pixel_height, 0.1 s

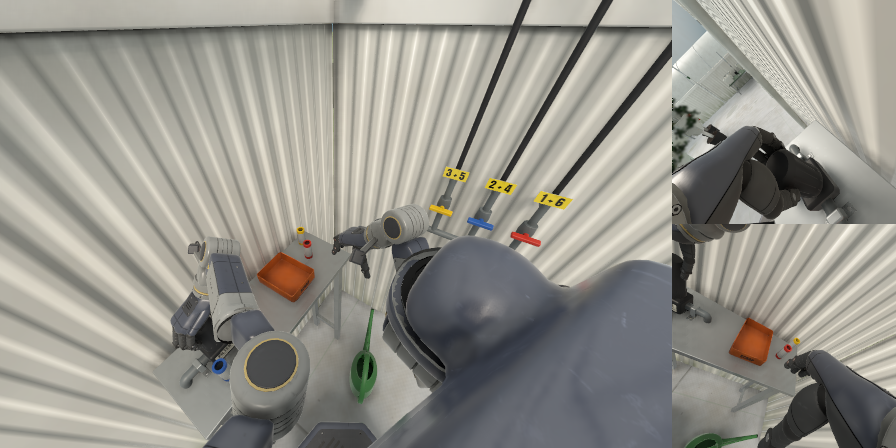R 40 495 385, 0 100 0, -70 0 71, 96, tips 15 -12 123, 21 106 124, 4 106 125, -13 107 122, -28 104 102. L -340 583 242, -1 100 0, 66 0 75, 46, tips 15 -17 124, 21 -79 125, 3 -77 125, -12 -71 122, -27 -73 109. Base. Camera 723, 0 68 74, 100 0 0

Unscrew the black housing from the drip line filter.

R350261228500500500500 L201327141500499500485t505464488i499523495m501511497r500500500l500500500 B500500500
